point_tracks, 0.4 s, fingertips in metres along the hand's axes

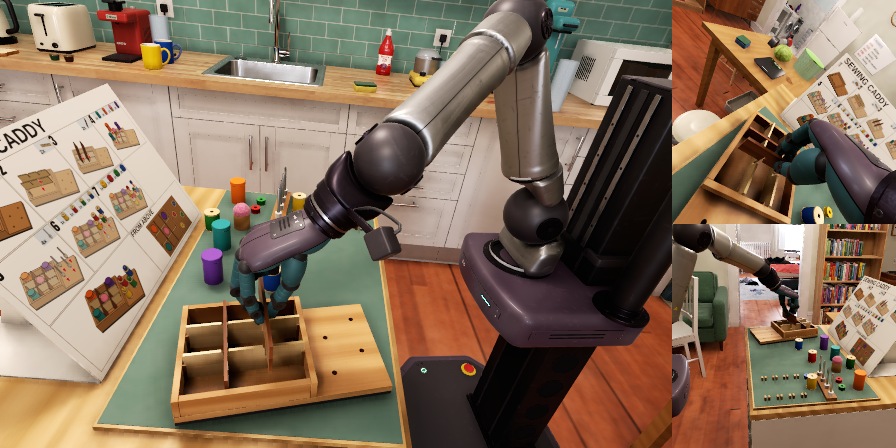R -87 105 491, -18 83 53, -96 -4 -26, 0, tips 15 41 125, 24 54 125, 6 55 126, -10 43 56, -22 42 51. Base. Camera 1310, 10 -85 -52
0: (274.4, 228.7, 0.427)
1: (272.9, 307.7, 0.494)
2: (256.6, 307.9, 0.488)
3 thumb: (0.015, 0.041, 0.125)
4 index: (0.024, 0.054, 0.125)
5 middle: (0.006, 0.055, 0.126)
6 ring: (-0.010, 0.043, 0.056)
7 little: (-0.022, 0.042, 0.051)
base: (0.000, 0.000, 0.000)

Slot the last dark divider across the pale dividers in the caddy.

0: (273.2, 240.1, 0.431)
1: (272.6, 315.2, 0.500)
2: (256.6, 315.4, 0.495)
3 thumb: (0.019, 0.064, 0.116)
4 index: (0.021, 0.041, 0.120)
5 middle: (0.005, 0.044, 0.120)
